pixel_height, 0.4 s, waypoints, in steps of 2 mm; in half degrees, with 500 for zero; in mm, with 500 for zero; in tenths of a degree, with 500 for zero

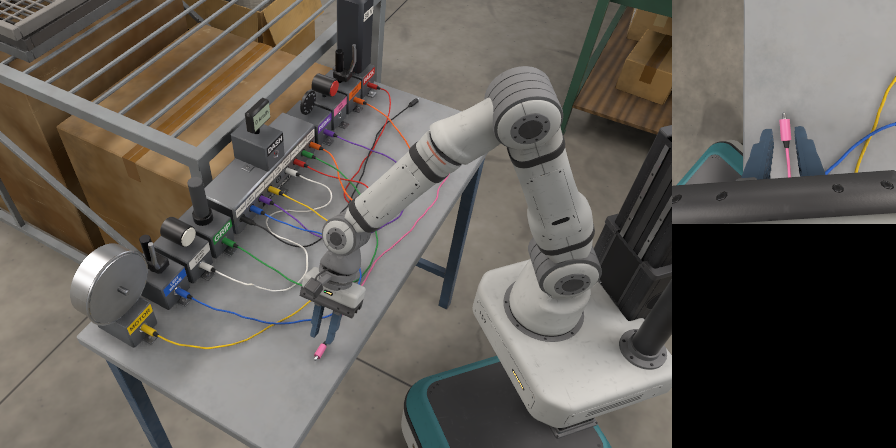R -25 1058 662, -20 91 -37, -89 -1 46, 22. Base. Camera 1956, 0 75 67, 100 0 0

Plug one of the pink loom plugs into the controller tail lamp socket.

R320347427500500500500 B500500500
